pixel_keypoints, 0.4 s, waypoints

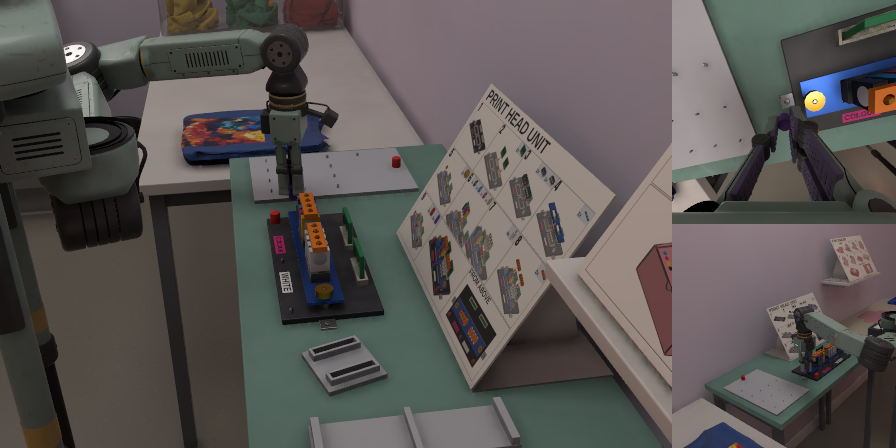R -79 -74 1370, 2 88 48, -11 48 -87, 13. Base. Camera 644, -1 -88 -47

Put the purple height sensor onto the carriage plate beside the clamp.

R428370439434464439431475441 B500500500
